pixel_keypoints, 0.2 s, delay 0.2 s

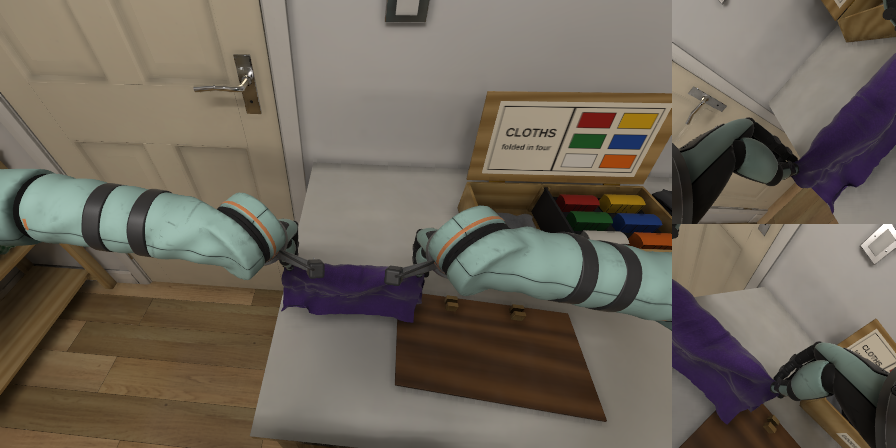R 137 76 508, 1 68 73, 8 -73 68, 0, tips 15 39 104, 18 49 104, 4 39 106. L -76 63 523, 1 68 73, -8 73 -68, 0, tips 13 -32 104, 18 -41 105, 4 -39 104. Base. Head 5 38. Camera 564, -1 -68 -73

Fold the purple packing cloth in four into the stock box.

R600490496584575496582560496t501526486i499487495m500490494 L443477497453562497455547497t503474487i498518490m500508495 B500500500
